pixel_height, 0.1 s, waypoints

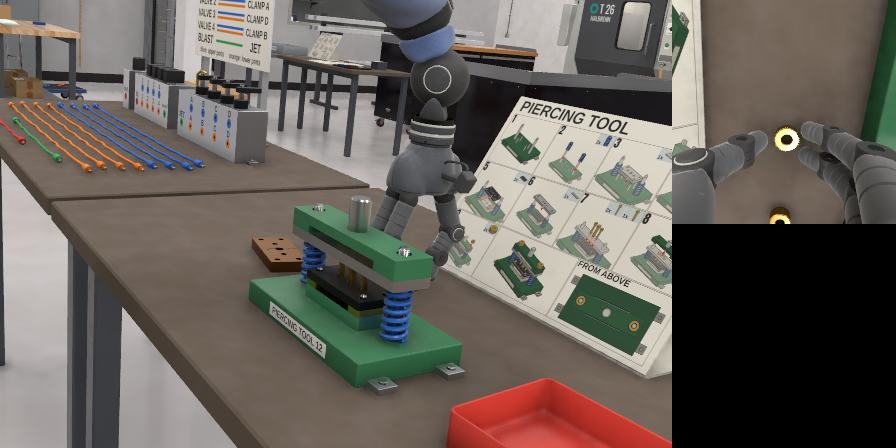R 141 328 998, -1 100 0, -85 0 -53, 36, tips 0 -30 177, 15 28 178, -15 28 178. Base. Camera 360, 3 27 96, 99 -10 0

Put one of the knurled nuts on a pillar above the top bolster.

R411272023501499499500t500500500i500500500m500500500 B500500500
